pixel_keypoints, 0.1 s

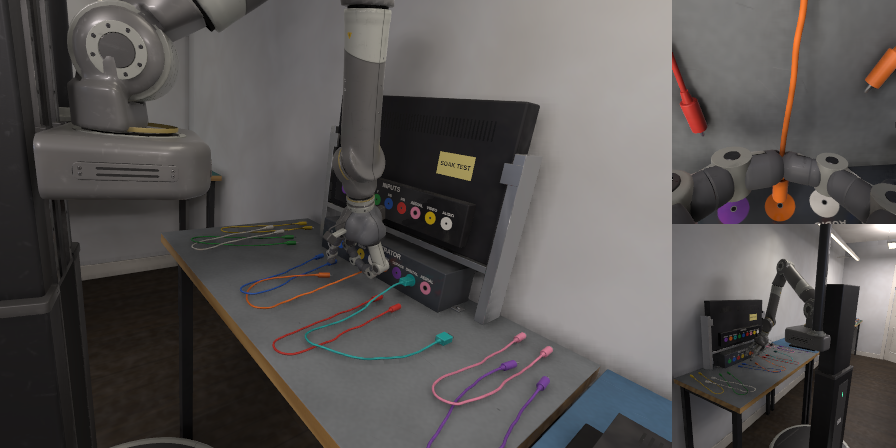R 67 110 879, 8 84 53, -59 -39 71, 0, tips 0 -11 159, 30 94 177, 0 7 162, -30 94 177. Base. Camera 391, 11 -95 -28

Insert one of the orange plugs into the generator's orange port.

R528504509533570505526561511t500511493i500500500m500481487r500500500 B500500500
